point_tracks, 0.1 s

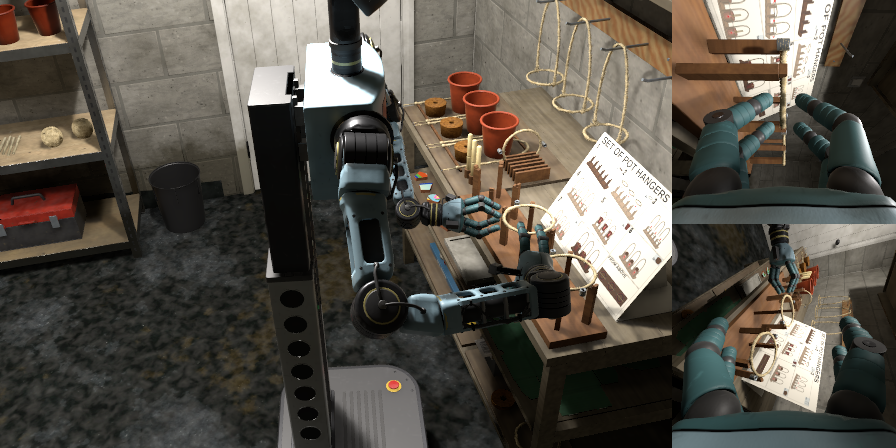R 386 71 1425, 5 -23 97, 14 -96 -24, 112, tips 19 -66 131, 19 66 131, -19 66 131, -19 -66 131. L 405 -17 1766, 99 5 -15, -5 -80 -60, 22, tips 18 19 131, 19 -19 131, -19 -19 131, -19 19 131. Base. Camera 1931, -7 -81 -59
0: (536.3, 275.7, 1.309)
1: (516.3, 287.8, 1.441)
2: (529.3, 227.0, 1.410)
3: (0.019, -0.066, 0.131)
4: (0.019, 0.066, 0.131)
5: (-0.019, 0.066, 0.131)
6: (-0.019, -0.066, 0.131)
10: (446.3, 214.3, 1.784)
11: (494.6, 209.7, 1.754)
12: (493.2, 223.0, 1.779)
13: (0.018, 0.019, 0.131)
14: (0.019, -0.019, 0.131)
15: (-0.019, -0.019, 0.131)
16: (-0.019, 0.019, 0.131)
base: (0.000, 0.000, 0.000)

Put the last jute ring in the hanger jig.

10: (435.9, 211.9, 1.784)
11: (484.0, 207.1, 1.753)
12: (482.8, 220.6, 1.779)
14: (0.019, -0.020, 0.131)
